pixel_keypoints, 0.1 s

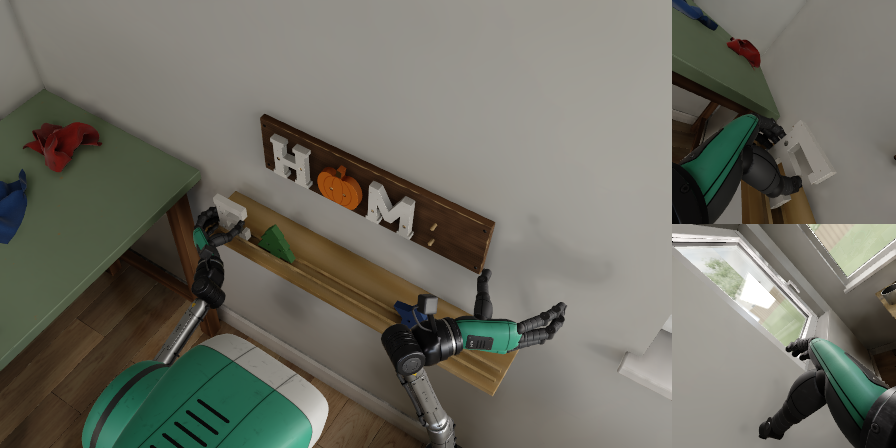R 300 109 1156, 58 -60 55, 81 41 -41, 96, tips 15 -18 120, 21 111 121, 4 111 123, -13 111 119, -28 109 99. L -266 -15 1761, 55 -58 60, 83 43 -35, 59, tips 16 -9 124, 21 -83 125, 4 -83 125, -13 -83 122, -27 -79 109. Base. Camera 1428, 0 -62 -78

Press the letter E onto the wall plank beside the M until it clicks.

R650676500t500500500i500500500m500500500r500500500l499501500 L357520484400483486380466483t500482498i500510499m500506499r500503500l500500500 B500500500
